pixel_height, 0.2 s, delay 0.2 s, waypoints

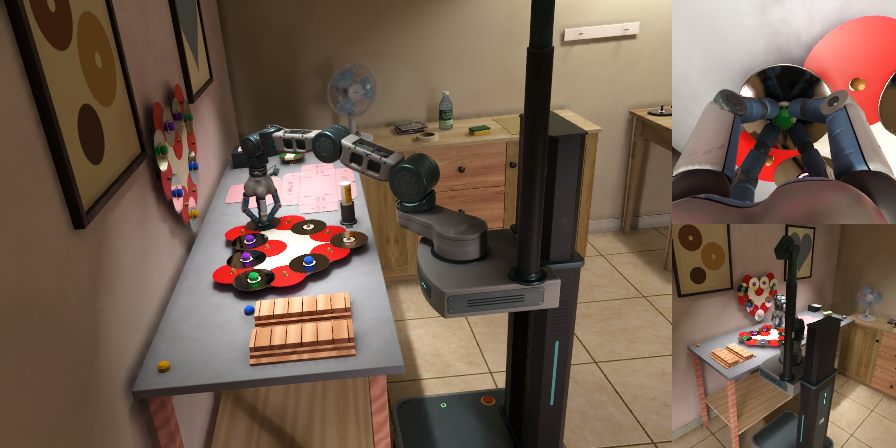R -315 750 1756, -6 100 4, 25 6 -97, 22, tips 0 -21 157, 20 0 157, 0 20 157, -20 0 157. Base. Camera 793, -4 41 91, 100 9 0

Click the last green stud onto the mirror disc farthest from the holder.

R262216047499500500486t500506497i491500496m500489495r510500495 B500500500
